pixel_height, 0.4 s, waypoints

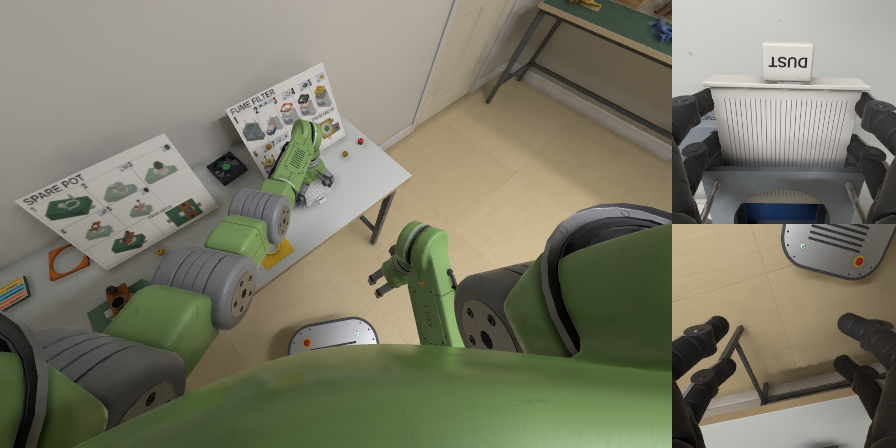R 154 671 165, 0 100 0, -91 0 -41, 79, tips 18 -48 147, 18 47 146, -18 48 147, -18 -48 147. L -81 755 514, 0 100 -2, -77 -1 -63, 95, tips 18 57 148, 18 -55 147, -18 -55 147, -18 57 147. Base. Camera 850, 0 89 45, 100 0 0

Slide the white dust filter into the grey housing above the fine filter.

R392279179500500500501t500500500i500500500m500500500r500500500 L313189094500500500496t500500500i500499501m500499501r500501500 B500500500
